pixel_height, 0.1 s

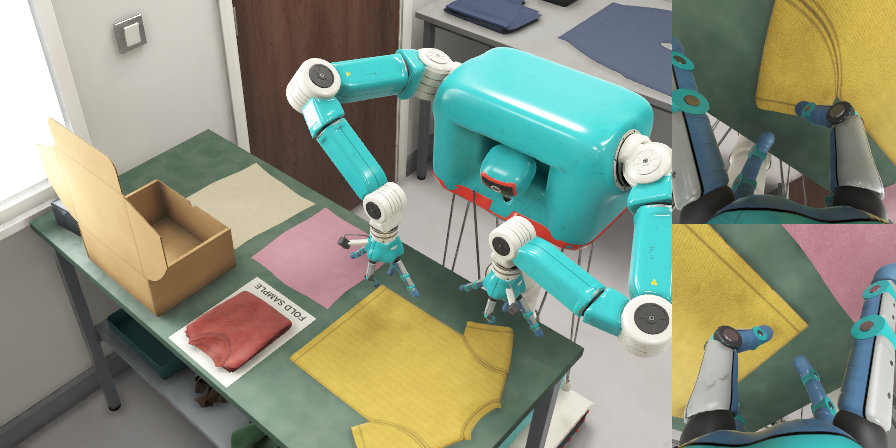R 73 1195 1229, 0 100 0, 69 0 72, 33, tips 0 -24 123, 92 0 112, 0 23 123, -92 0 112. L 313 1194 1109, -1 100 0, -69 -1 -72, 34, tips 0 24 123, 96 0 108, 0 -24 123, -96 0 109. Base. Camera 1257, -2 64 76, 100 3 0

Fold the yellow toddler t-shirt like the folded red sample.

R382281046500500500499t500500500i504500496m500501500r496500496 L497318047500500500500t500500500i500500500m500500501r499500500 B500500500
